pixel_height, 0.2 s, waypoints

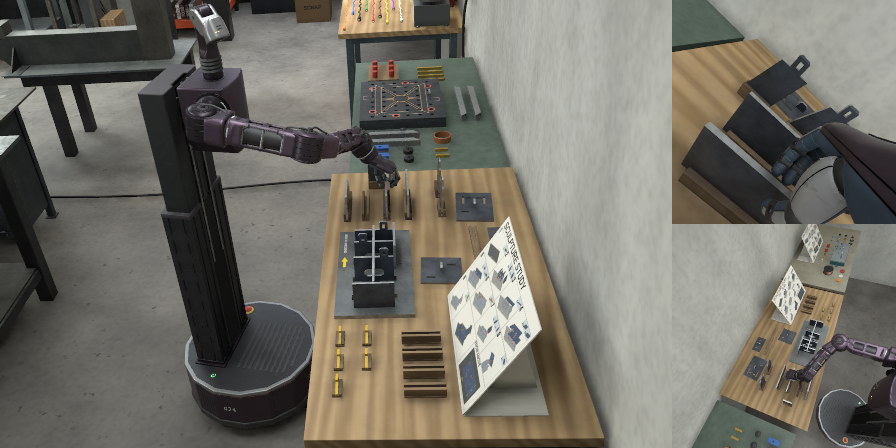R 85 1149 1934, 0 100 0, 100 0 -5, 21, tips 13 23 104, 20 56 105, 5 57 105, -8 34 55, -18 33 50. Base. Camera 1246, -4 56 83, 100 7 0

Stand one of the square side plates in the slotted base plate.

R385183096500500500493t500504500i500496500m500496500r500500500l500500499
